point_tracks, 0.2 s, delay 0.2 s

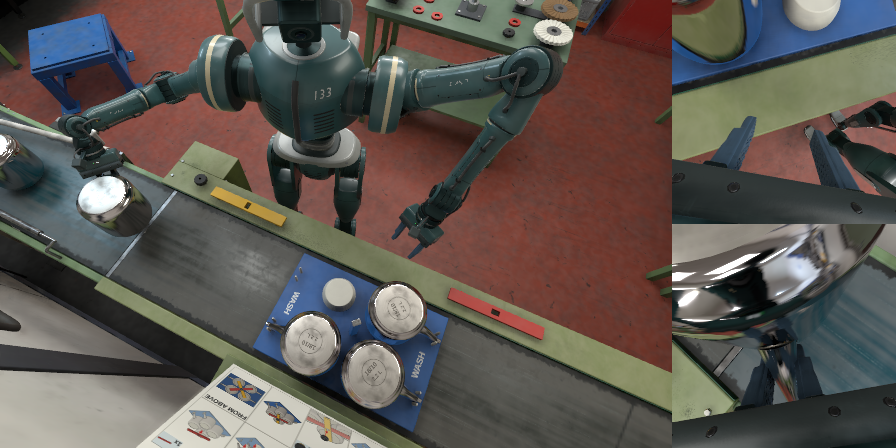R -675 -103 1025, 19 78 59, -90 38 -21, 21. L 196 60 948, -33 60 73, -58 -74 35, 62. Base. Camera 965, 1 -44 -90
0: (93.9, 154.8, 0.954)
1: (124.8, 187.4, 1.030)
2: (111.2, 192.1, 1.021)
10: (424.9, 218.6, 0.861)
11: (393.9, 233.4, 0.962)
12: (412.4, 255.0, 0.934)
base: (0.000, 0.000, 0.000)

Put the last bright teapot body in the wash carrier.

0: (117.7, 168.1, 0.920)
1: (149.0, 199.5, 0.996)
2: (142.7, 203.1, 0.990)
10: (425.0, 218.6, 0.861)
11: (393.9, 233.3, 0.963)
12: (412.4, 254.9, 0.934)
